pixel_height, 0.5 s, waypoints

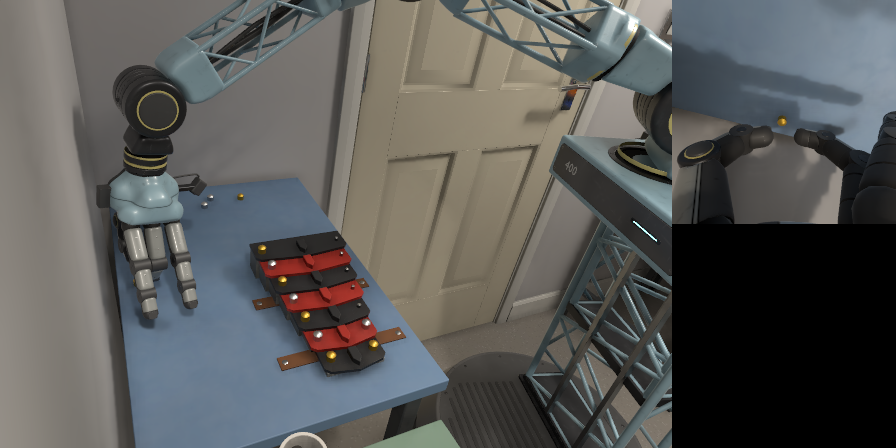R -265 517 620, -12 99 -10, 63 0 -78, 25, tips 0 -25 158, 30 125 157, 0 23 160, -30 125 156. Camera 555, 6 54 84, 99 -11 0

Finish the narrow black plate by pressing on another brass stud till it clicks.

R137277015500501501486t500506497i500492506m500489496r500494506
